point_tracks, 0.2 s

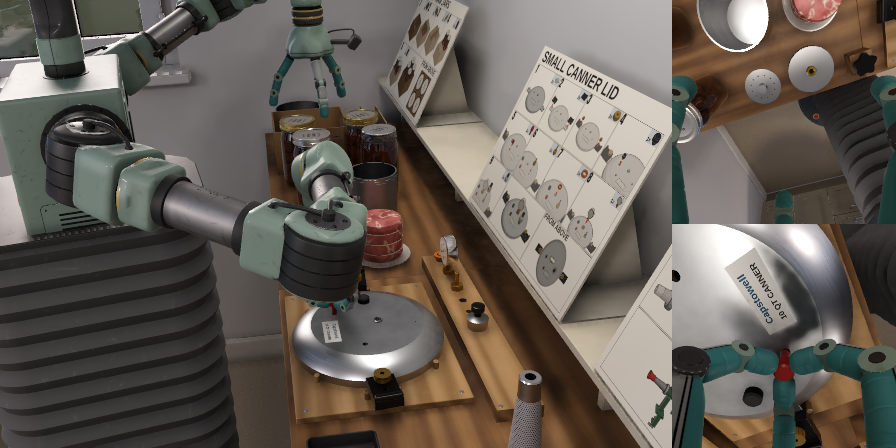R -3 135 1171, 7 91 41, -59 -29 75, 11, tips 0 -14 132, 12 6 132, -12 7 132. L -46 -246 1406, 5 90 43, 29 40 -87, 142, tips 0 82 147, 71 -41 147, -71 -41 147. Base. Camera 673, -5 -90 -43
0: (327.6, 239.5, 1.121)
1: (339.0, 308.1, 1.159)
2: (327.8, 301.0, 1.182)
3: (0.000, -0.014, 0.132)
4: (0.012, 0.006, 0.132)
5: (-0.012, 0.007, 0.132)
10: (308.0, 38.2, 1.354)
11: (323.1, 109.8, 1.335)
12: (302.1, 89.9, 1.476)
13: (0.000, 0.082, 0.147)
14: (0.071, -0.041, 0.147)
15: (-0.071, -0.041, 0.147)
base: (0.000, 0.000, 0.000)

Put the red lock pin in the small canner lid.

0: (327.3, 243.5, 1.125)
1: (336.7, 310.5, 1.166)
2: (329.5, 305.9, 1.181)
3: (0.000, -0.011, 0.130)
4: (0.007, 0.004, 0.129)
5: (-0.006, 0.004, 0.128)
10: (308.0, 38.2, 1.355)
11: (323.1, 109.7, 1.335)
12: (302.1, 89.9, 1.477)
